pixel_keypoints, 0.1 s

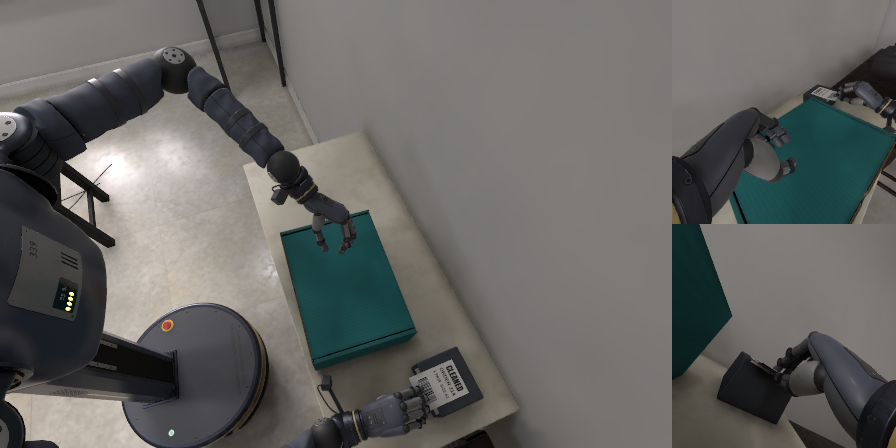R 184 380 780, 85 -1 53, 44 -56 -70, 0, tips 16 41 124, 24 51 125, 5 52 124, -13 51 122, -27 50 109. L -5 56 840, 6 88 48, -98 -3 17, 25, tips 15 -27 124, 21 -66 125, 4 -67 125, -13 -67 121, -28 -69 109. Base. Camera 950, 0 -48 -88

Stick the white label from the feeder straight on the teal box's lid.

R539776501578754502583751502t504531484i496481491m499491496r502493497l500500500 L494466500489532499504534501t500499500i500501500m499500500r500500500l500500500 B500500500
